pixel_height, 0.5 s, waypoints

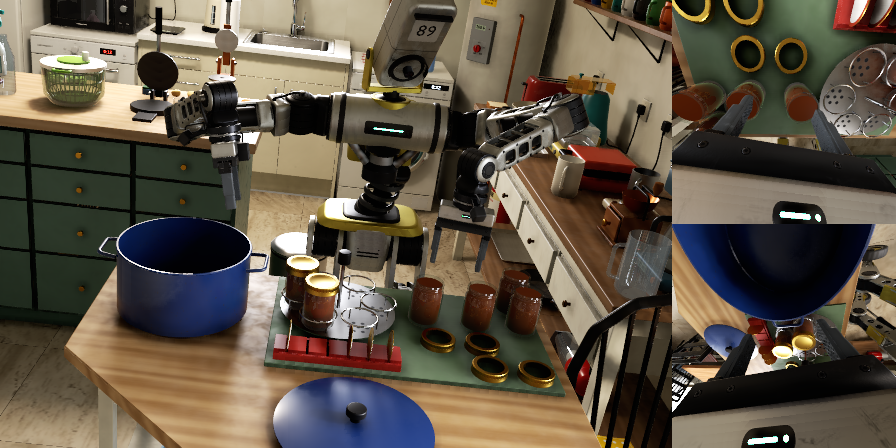R -147 566 1403, 21 96 -18, -1 19 98, 86. L 327 643 1381, -4 100 -7, -98 -2 20, 83. Base. Camera 817, 5 39 92, 99 -12 0

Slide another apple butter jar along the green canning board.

R232198251500500500500 L532270155509479497500
